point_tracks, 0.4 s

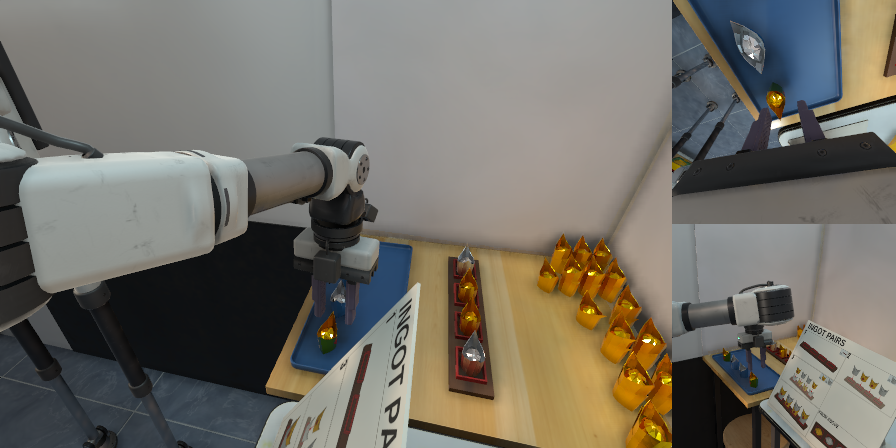R -1 131 559, -2 91 41, 94 16 -31, 37. Base. Camera 1233, -2 -85 -53
0: (335.6, 238.2, 0.510)
1: (316.5, 305.4, 0.568)
2: (352.2, 314.3, 0.550)
base: (0.000, 0.000, 0.000)

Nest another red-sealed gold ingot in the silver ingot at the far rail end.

0: (327.8, 238.0, 0.513)
1: (309.0, 304.5, 0.572)
2: (344.1, 313.8, 0.553)
